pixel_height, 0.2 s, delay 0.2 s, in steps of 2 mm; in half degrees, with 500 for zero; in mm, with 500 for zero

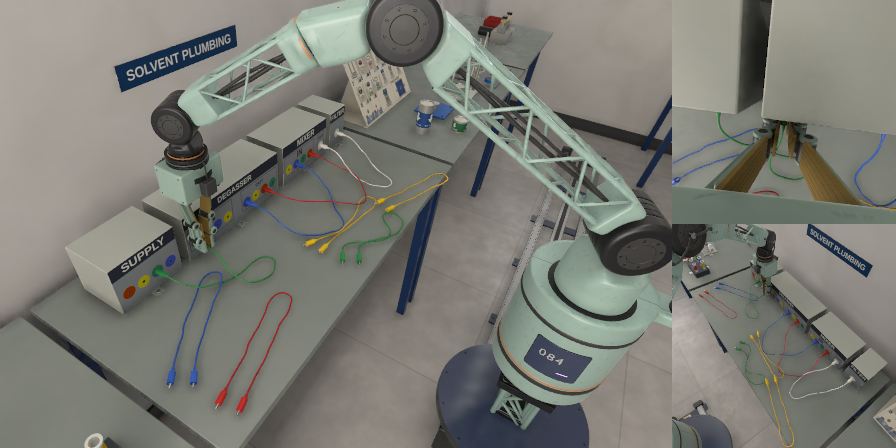R -292 763 807, 0 100 0, 52 0 86, 12. Camera 1651, 3 65 76, 100 -5 0

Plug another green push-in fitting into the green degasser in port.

R199237444500500500488
